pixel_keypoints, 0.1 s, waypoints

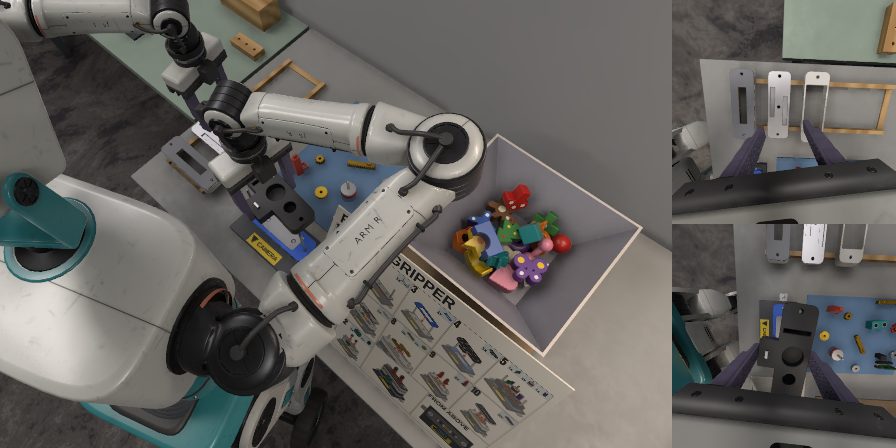R -127 -51 843, 7 42 91, 75 -62 23, 88. L -265 -249 986, 7 42 90, 52 -78 33, 70. Base. Camera 900, -7 -42 -90

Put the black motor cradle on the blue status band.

R412425520409498517446449517 L363275499 B500500500
